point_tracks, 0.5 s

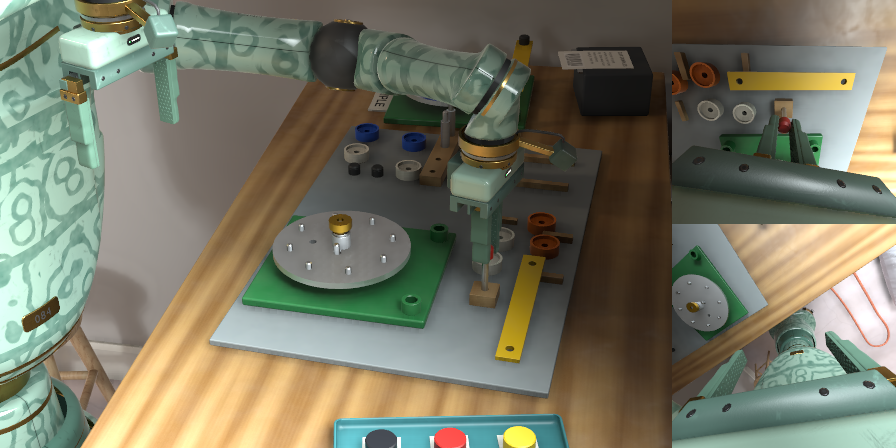R -214 -95 1163, 3 86 51, -57 44 -70, 110. L 179 28 1338, 4 86 51, -49 46 -74, 17. Base. Camera 794, -4 -86 -51
0: (113.0, 21.4, 1.102)
1: (170.6, 108.6, 1.208)
2: (83.5, 156.1, 1.117)
10: (487.7, 156.7, 1.277)
11: (478.7, 253.6, 1.324)
12: (490.8, 239.1, 1.351)
base: (0.000, 0.000, 0.000)

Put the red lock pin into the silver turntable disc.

0: (112.5, 21.2, 1.102)
1: (170.2, 108.4, 1.208)
2: (83.1, 156.0, 1.117)
10: (437.0, 99.9, 1.268)
11: (431.0, 198.4, 1.317)
12: (441.7, 187.3, 1.339)
